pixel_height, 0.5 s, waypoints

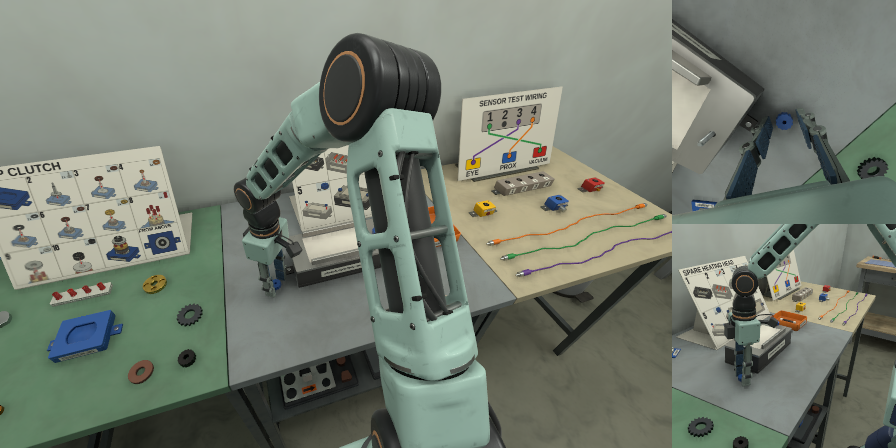R -154 627 476, -1 100 0, -33 -1 -94, 44. Base. Camera 650, 0 67 74, 100 0 0

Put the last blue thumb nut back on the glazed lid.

R274280024500500500474 B500500500
